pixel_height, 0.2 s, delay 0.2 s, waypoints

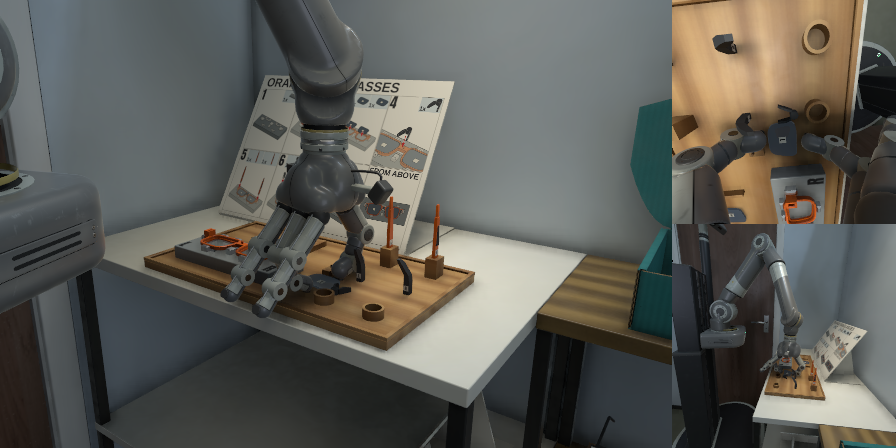R -16 289 693, -1 100 -2, -70 -2 -71, 42, tips 0 -34 158, 30 125 157, 0 32 160, -30 125 157. Camera 305, 0 29 96, 100 -1 0

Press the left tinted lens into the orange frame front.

R322282015500500500490t500506500i500500501m500495500r500500500
